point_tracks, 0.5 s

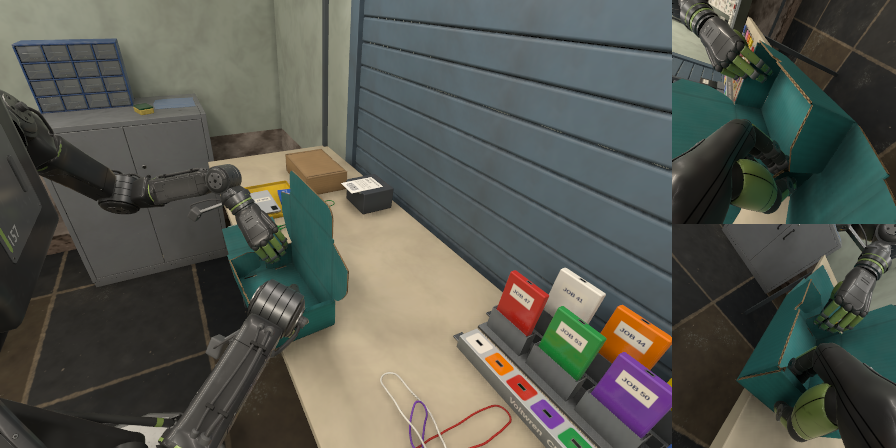R -91 210 696, 27 71 65, -45 -51 73, 3, tips 12 40 121, 23 58 124, 5 59 123, -11 43 55, -22 42 51. L -160 84 879, 37 66 65, -44 -50 75, 0, tips 15 -39 123, 21 -51 125, 5 -52 126, -12 -52 120, -27 -53 108. Base. Camera 592, 2 -84 -55
0: (264.6, 294.8, 0.618)
1: (290.9, 334.1, 0.688)
2: (286.6, 325.4, 0.705)
3: (0.012, 0.040, 0.121)
4: (0.023, 0.058, 0.124)
5: (0.005, 0.059, 0.123)
6: (-0.011, 0.043, 0.055)
7: (-0.022, 0.042, 0.051)
10: (245.2, 224.7, 0.801)
11: (269.6, 254.3, 0.887)
12: (272.0, 258.9, 0.872)
13: (0.015, -0.039, 0.123)
14: (0.021, -0.051, 0.125)
15: (0.005, -0.052, 0.126)
16: (-0.012, -0.052, 0.120)
17: (-0.027, -0.053, 0.108)
base: (0.000, 0.000, 0.000)

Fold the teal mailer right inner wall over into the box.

0: (266.2, 300.2, 0.625)
1: (291.7, 341.3, 0.690)
2: (286.5, 330.6, 0.712)
3: (0.012, 0.037, 0.121)
4: (0.023, 0.062, 0.125)
5: (0.006, 0.062, 0.123)
6: (-0.011, 0.044, 0.055)
10: (245.7, 223.8, 0.801)
11: (269.7, 253.2, 0.888)
12: (272.5, 258.3, 0.871)
13: (0.015, -0.035, 0.124)
14: (0.022, -0.055, 0.125)
15: (0.006, -0.055, 0.126)
16: (-0.012, -0.056, 0.120)
17: (-0.027, -0.057, 0.108)
